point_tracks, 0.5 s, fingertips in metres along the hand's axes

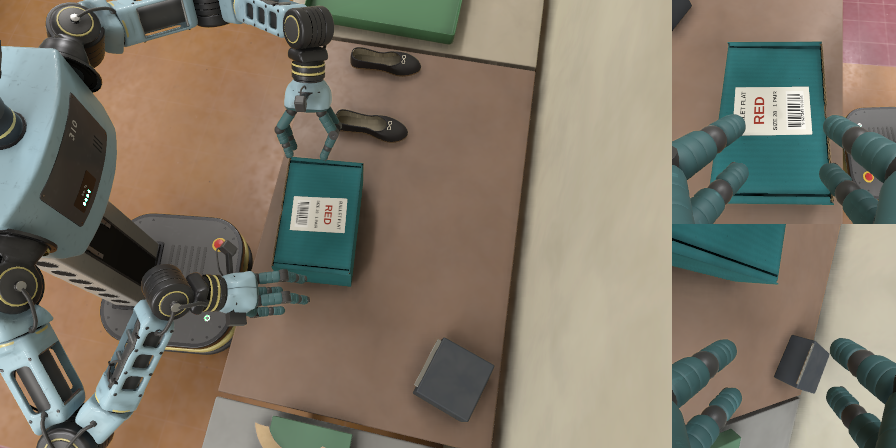R -85 127 966, 79 10 61, 60 -35 -72, 59, tips 19 -38 131, 19 37 131, -19 38 131, -19 -38 131. L -52 -144 1035, -2 86 50, -99 -9 10, 49, tips 19 33 131, 19 -33 131, -19 -33 131, -19 33 131. Base. Camera 1158, -4 -34 -94
0: (226.1, 292.5, 0.893)
1: (275.8, 299.8, 0.995)
2: (299.7, 288.2, 0.938)
3 thumb: (0.019, -0.038, 0.131)
4 index: (0.019, 0.037, 0.131)
5 middle: (-0.019, 0.038, 0.131)
6 ring: (-0.019, -0.038, 0.131)
10: (307.5, 85.1, 0.974)
11: (289.7, 146.2, 1.038)
12: (325.5, 148.9, 1.031)
13 thumb: (0.019, 0.033, 0.131)
14 index: (0.019, -0.033, 0.131)
15 middle: (-0.019, -0.033, 0.131)
16 ring: (-0.019, 0.033, 0.131)
base: (0.000, 0.000, 0.000)

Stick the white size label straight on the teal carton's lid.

done
